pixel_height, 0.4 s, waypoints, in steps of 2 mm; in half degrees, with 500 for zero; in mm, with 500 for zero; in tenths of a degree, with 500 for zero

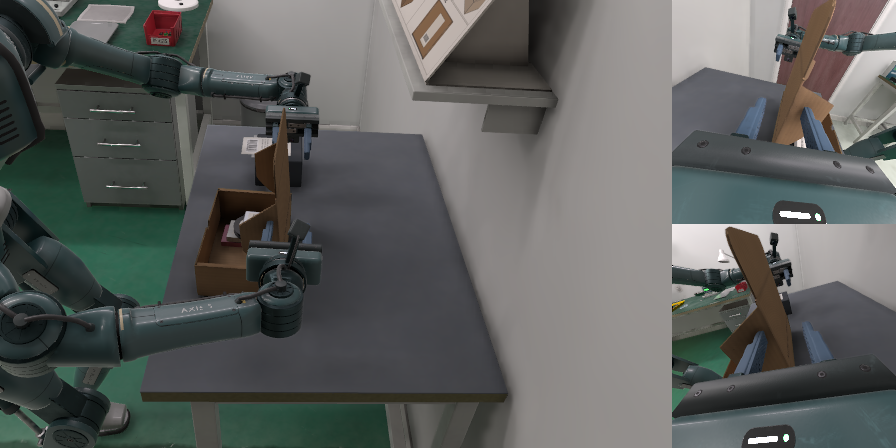R -31 605 724, -1 16 99, 100 1 0, 50. L -40 604 969, 5 17 -98, -100 0 -5, 50. Base. Camera 1605, 5 63 78, 100 -8 0

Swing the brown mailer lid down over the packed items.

R290214500500496500494 L292163501500504500493
